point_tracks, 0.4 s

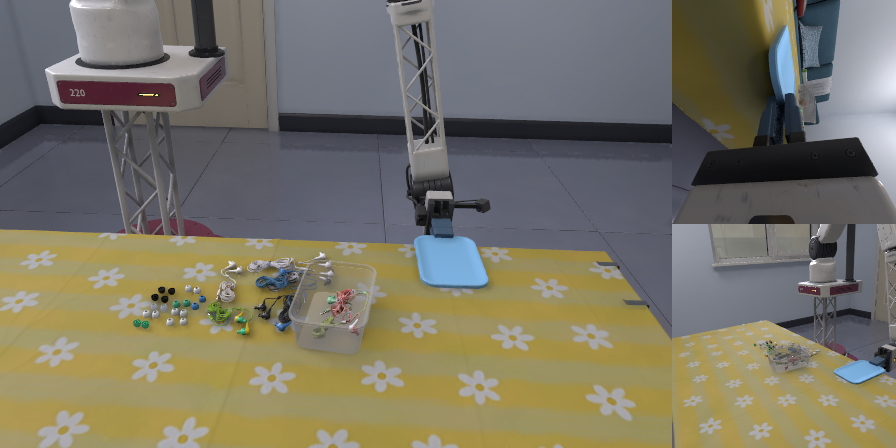R 219 25 1096, -2 56 -83, 2 -83 -56, 7. Camera 558, 2 -87 -49
0: (434.3, 204.0, 1.195)
1: (441.0, 240.7, 1.104)
2: (442.7, 229.9, 1.088)

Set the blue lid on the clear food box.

0: (434.5, 202.0, 1.193)
1: (441.5, 237.3, 1.099)
2: (442.8, 229.2, 1.088)
